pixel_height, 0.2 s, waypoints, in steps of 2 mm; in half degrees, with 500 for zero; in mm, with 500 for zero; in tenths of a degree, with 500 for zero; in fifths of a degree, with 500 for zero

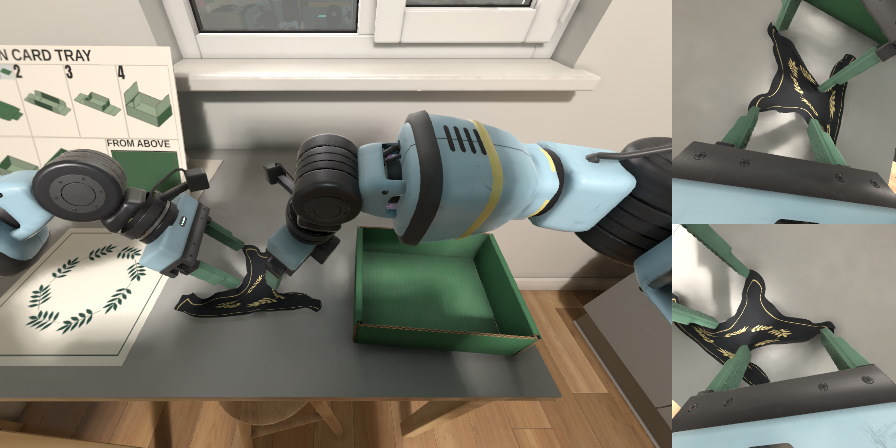R -68 350 259, -29 93 22, 56 -2 83, 97. L -173 351 253, 54 84 9, 17 -1 -99, 68. Base. Head 0 46. Camera 1152, 0 72 70, 100 0 0

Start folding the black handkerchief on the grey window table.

R296261398501498501500 L235264396500502500500 B500500500
